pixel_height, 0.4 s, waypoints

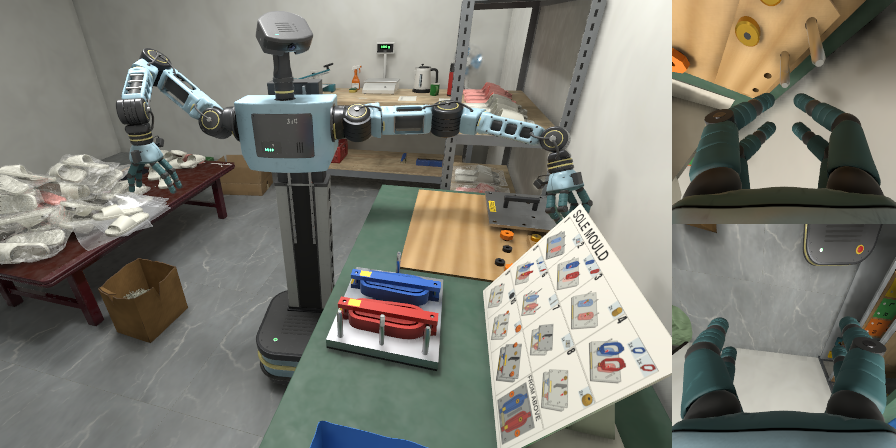R -559 406 1012, 0 100 0, 99 0 -12, 112, tips 19 -66 131, 19 66 131, -19 66 131, -19 -66 131. L 617 475 853, 17 86 -47, 94 0 34, 19, tips 18 17 131, 19 -17 131, -19 -17 131, -19 18 131. Base. Camera 603, -1 48 88, 100 3 0

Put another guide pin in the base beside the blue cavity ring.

R154185198500500500500 L568229100501500499501i500500501m500500500r500499500 B500500500
